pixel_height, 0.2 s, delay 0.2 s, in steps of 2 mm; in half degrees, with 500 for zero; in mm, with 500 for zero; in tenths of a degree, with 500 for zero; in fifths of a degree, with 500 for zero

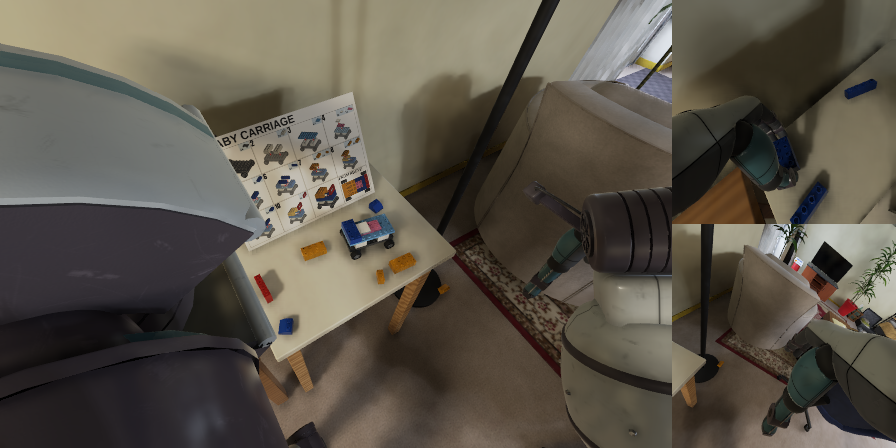R 382 458 246, 0 100 0, 85 0 52, 119, tips 21 -14 152, 30 130 154, 6 130 155. L -382 669 714, 12 99 3, 24 0 -97, 58, tips 21 -19 153, 30 -97 154, 5 -97 154. Base. Head 58 53. Camera 1457, 0 80 60, 100 0 0

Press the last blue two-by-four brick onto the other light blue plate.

R560268500i500500500m500500500 L212147436500499500485t502471495i500519497m500510498 B500500500
